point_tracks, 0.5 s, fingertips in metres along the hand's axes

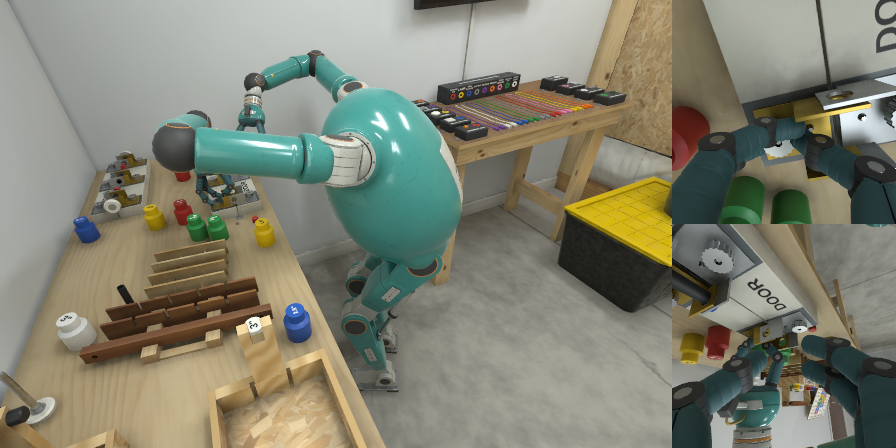R -287 -245 1152, -5 99 -16, 99 2 -15, 27, tips 0 -22 145, 12 22 147, -12 22 146. L -361 -78 1077, 6 82 57, 99 -10 3, 2, tips 0 13 143, 12 7 137, -12 -20 146. Base. Camera 1443, -7 -82 -57
0: (251.0, 114.5, 1.171)
1: (241.1, 148.7, 1.155)
2: (254.7, 148.5, 1.148)
3 thumb: (0.000, -0.022, 0.145)
4 index: (0.012, 0.022, 0.147)
5 middle: (-0.012, 0.022, 0.146)
10: (207.3, 161.9, 1.009)
11: (221.4, 197.4, 1.078)
12: (214.2, 198.1, 1.077)
13 thumb: (0.000, 0.013, 0.143)
14 index: (0.012, 0.007, 0.137)
15 middle: (-0.012, -0.020, 0.146)
base: (0.000, 0.000, 0.000)

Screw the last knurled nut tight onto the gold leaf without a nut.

0: (250.9, 114.5, 1.171)
1: (241.0, 148.7, 1.155)
2: (254.7, 148.5, 1.148)
3 thumb: (0.000, -0.023, 0.145)
10: (204.7, 162.2, 1.004)
11: (220.4, 197.3, 1.074)
12: (211.9, 198.6, 1.072)
13 thumb: (0.000, 0.015, 0.143)
14 index: (0.012, 0.004, 0.137)
15 middle: (-0.012, -0.023, 0.147)
